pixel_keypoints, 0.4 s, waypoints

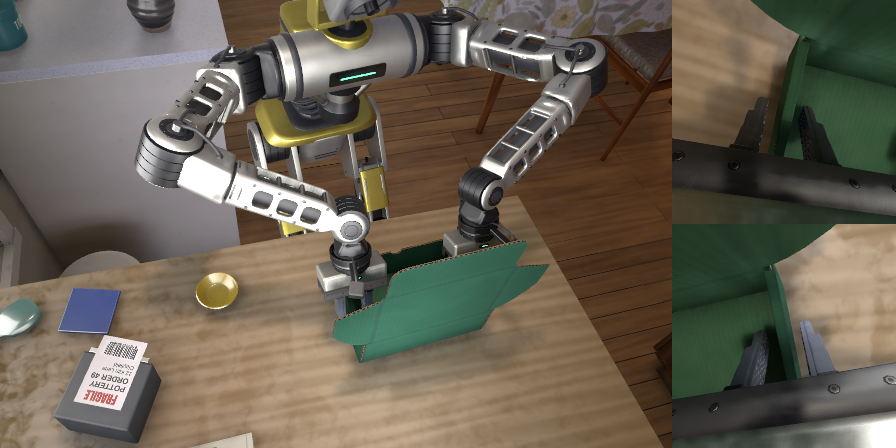R 33 168 985, 6 84 54, -95 22 -23, 34. L 259 116 1042, 6 84 54, -95 22 -23, 34. Base. Camera 952, 6 -59 -81

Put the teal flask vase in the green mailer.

R510513463527593466498605465 L642465465623554468649544468 B500500500
